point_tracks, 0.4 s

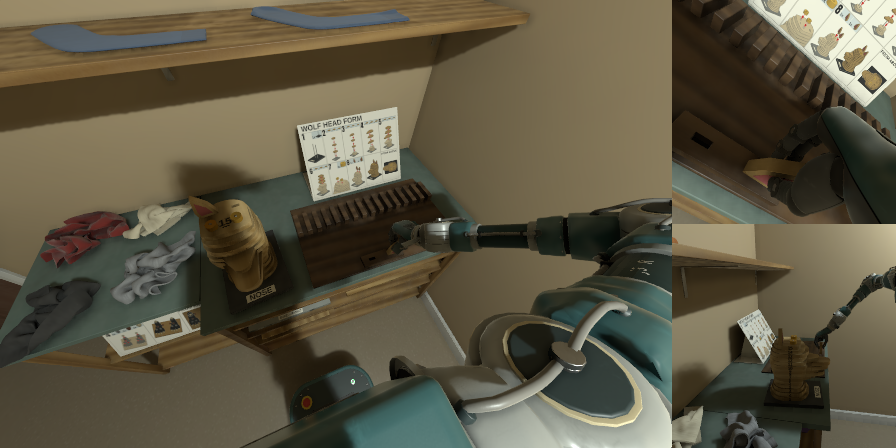R 205 73 758, 0 60 80, -34 -75 57, 10, tips 15 34 124, 23 60 125, 6 59 125, -10 40 58, -21 40 53. Base. Head -20 53. Camera 717, 0 -60 -80
0: (404.2, 223.5, 0.662)
1: (397.8, 248.4, 0.750)
2: (393.4, 241.1, 0.767)
3: (0.015, 0.034, 0.124)
4: (0.023, 0.060, 0.125)
5: (0.006, 0.059, 0.125)
6: (-0.010, 0.040, 0.058)
7: (-0.021, 0.040, 0.053)
base: (0.000, 0.000, 0.000)
head: (-0.351, 0.930)

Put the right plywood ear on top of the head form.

0: (402.6, 213.5, 0.624)
1: (395.3, 239.6, 0.715)
2: (392.3, 234.7, 0.726)
3: (0.018, 0.058, 0.114)
4: (0.021, 0.048, 0.121)
5: (0.005, 0.048, 0.120)
6: (-0.011, 0.042, 0.056)
7: (-0.021, 0.041, 0.051)
head: (-0.350, 0.929)
